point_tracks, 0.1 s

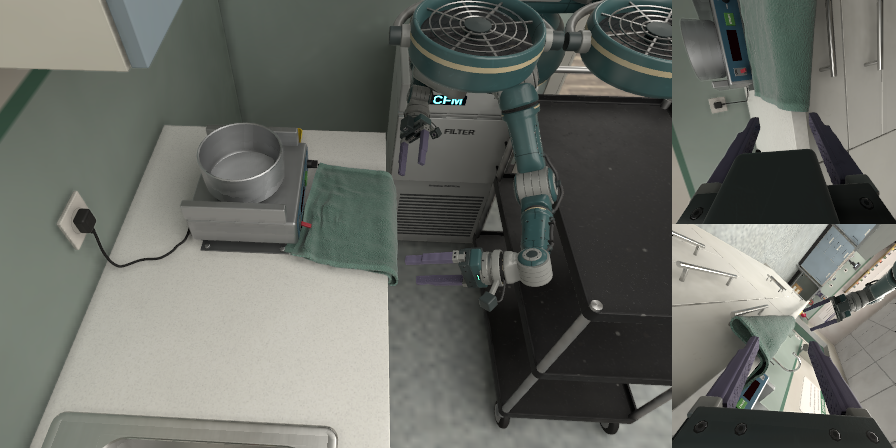R 194 -150 1235, -16 89 -43, 56 -28 -78, 64. L 169 97 1001, -88 8 47, 41 63 66, 64. Camera 1796, 0 -62 -79
0: (414.6, 127.1, 1.286)
1: (399.8, 170.5, 1.267)
2: (421.9, 158.4, 1.202)
10: (474.2, 267.6, 0.945)
11: (421.6, 280.3, 1.029)
12: (409.7, 257.9, 0.974)

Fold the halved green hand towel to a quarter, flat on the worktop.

0: (416.9, 135.6, 1.305)
1: (396.9, 175.5, 1.282)
2: (422.1, 167.4, 1.222)
10: (476.4, 269.9, 0.949)
11: (423.4, 282.4, 1.032)
12: (412.2, 259.3, 0.977)
